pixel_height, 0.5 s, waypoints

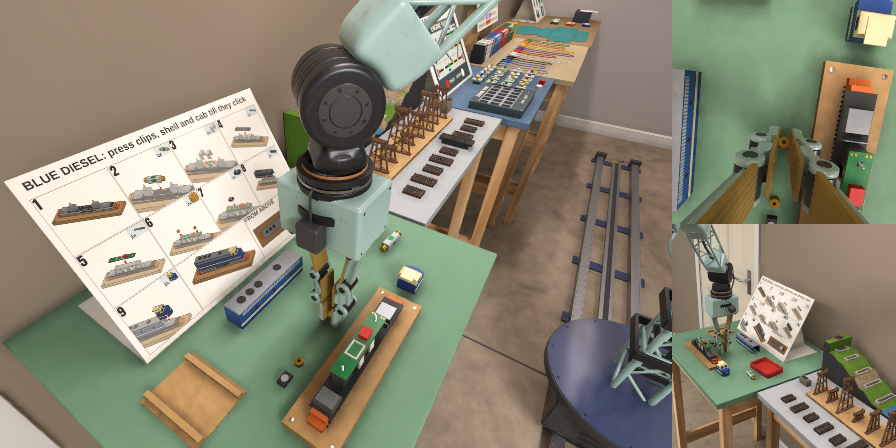R 2 468 374, 0 100 0, 84 0 -54, 12. Camera 505, 1 62 78, 100 -1 0

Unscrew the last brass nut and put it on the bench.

R332310028500500500495
